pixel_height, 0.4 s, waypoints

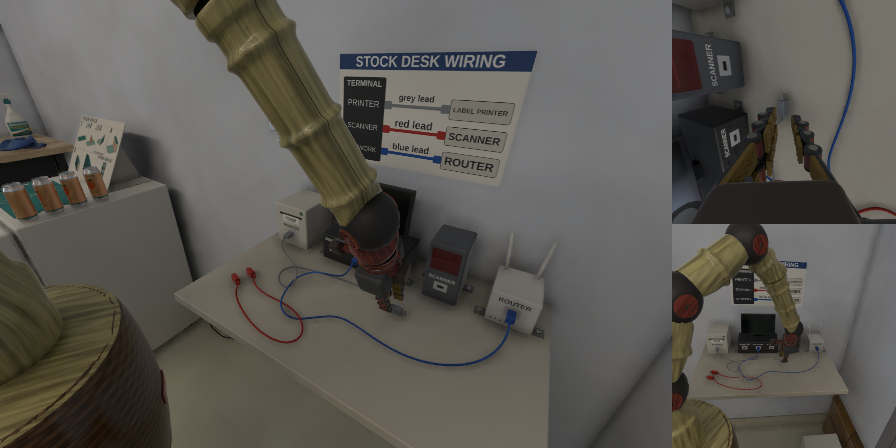R 113 425 475, 24 87 42, -44 49 -75, 20. Base. Camera 483, 0 47 88, 100 -1 0

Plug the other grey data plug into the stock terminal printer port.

R387304030500501500500 B500500500
